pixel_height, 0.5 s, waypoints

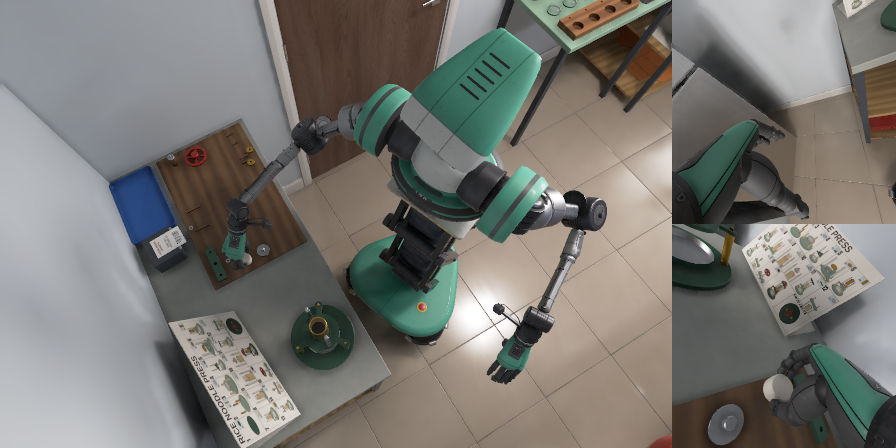R -406 1531 519, -1 100 1, -28 1 -96, 34, tips 15 22 124, 24 71 125, 6 71 125, -10 42 57, -22 42 52. L 421 1488 167, 0 100 1, 51 -2 86, 96, tips 15 12 123, 21 -101 126, 4 -106 126, -13 -107 122, -28 -104 102. Base. Camera 1609, -5 92 39, 100 5 0

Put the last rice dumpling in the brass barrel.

R255266158499500500485t500507499i500497499m500497499r499501499l501499501 L498357121t500500500i500496499m500500500l500500500 B500500500
